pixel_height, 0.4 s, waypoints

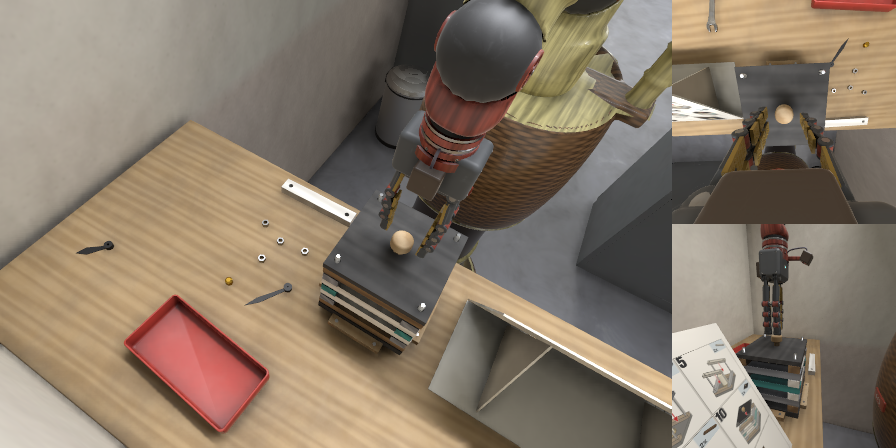R 143 461 302, 0 100 0, -85 0 52, 52. Base. Camera 695, 7 83 55, 100 -8 0

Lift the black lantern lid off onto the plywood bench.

R403238202500500500460 B500500500
